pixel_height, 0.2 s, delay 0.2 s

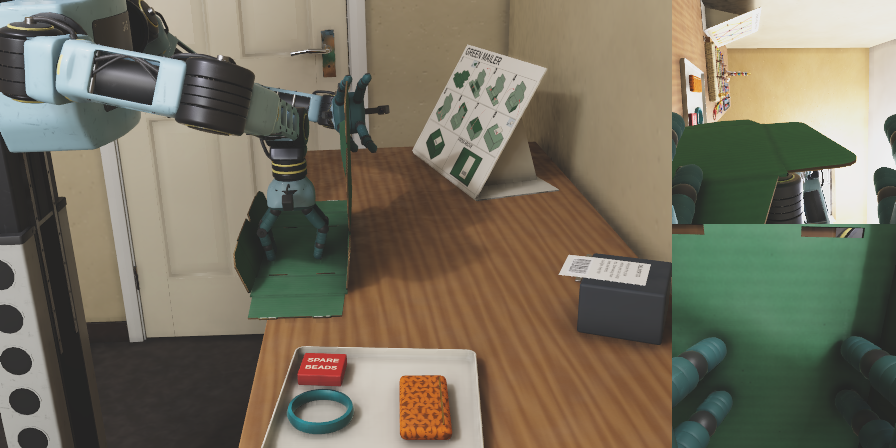R -97 516 1296, 0 100 0, -100 0 0, 66, tips 19 -41 132, 19 41 131, -19 41 131, -19 -41 131. L 31 316 1462, 23 -17 -96, -4 -98 17, 112, tips 18 66 131, 19 -66 131, -19 -61 133, -19 66 131. Base. Camera 534, -2 34 94, 100 5 0

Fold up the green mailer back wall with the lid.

R294252009500499502501t499500501i500502500m500501500r500500500 L401139165512484505500i500500501m500495499r500499500 B500500500
